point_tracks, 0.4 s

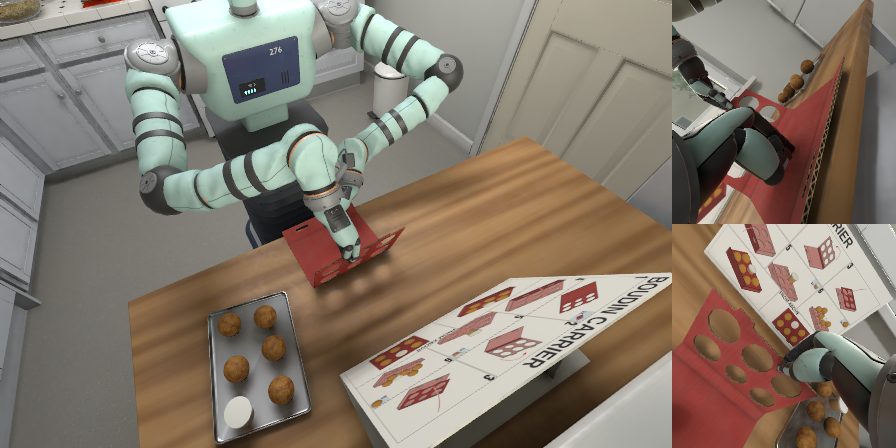R 15 50 593, -1 54 84, 50 73 -46, 0, tips 14 50 100, 13 59 105, 5 38 54. L 10 20 773, 3 91 40, 30 -39 87, 0, tips 18 -37 67, 14 -43 105, 6 -36 62. Base. Camera 629, -5 -62 -78
0: (345.2, 214.2, 0.491)
1: (340.2, 245.3, 0.597)
2: (345.6, 253.4, 0.588)
3: (0.014, 0.050, 0.100)
4: (0.013, 0.059, 0.105)
5: (0.005, 0.038, 0.054)
10: (337.9, 184.5, 0.725)
11: (340.3, 229.3, 0.782)
12: (337.9, 232.6, 0.765)
13: (0.018, -0.037, 0.067)
14: (0.014, -0.043, 0.105)
15: (0.006, -0.036, 0.062)
base: (0.000, 0.000, 0.000)

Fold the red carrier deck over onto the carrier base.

0: (328.9, 192.4, 0.519)
1: (332.1, 233.6, 0.615)
2: (337.1, 240.3, 0.603)
3: (0.016, 0.067, 0.090)
4: (0.017, 0.036, 0.096)
5: (0.005, 0.038, 0.053)
10: (338.0, 188.3, 0.729)
11: (340.6, 232.2, 0.787)
12: (338.2, 235.7, 0.770)
14: (0.013, -0.051, 0.106)
15: (0.005, -0.036, 0.063)
